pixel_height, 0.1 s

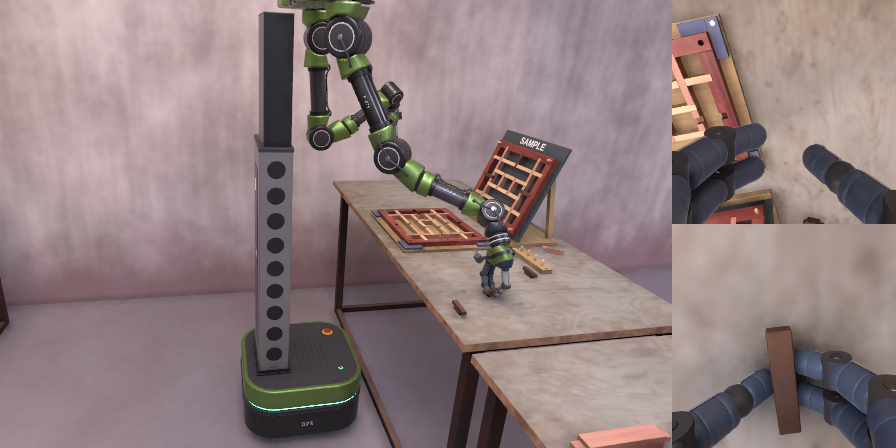R 513 669 1300, 0 100 0, -36 0 93, 9, tips 0 -13 144, 12 13 146, -12 13 146. L 272 385 2121, 13 99 6, 6 -7 100, 23, tips 0 21 145, 12 -20 147, -12 -19 146. Base. Camera 677, 2 34 94, 100 -5 0

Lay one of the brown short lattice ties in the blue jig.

R493281034500498500491t500512495i500489496m500490496 L392142292t500500500i500501500m500500500 B500500500
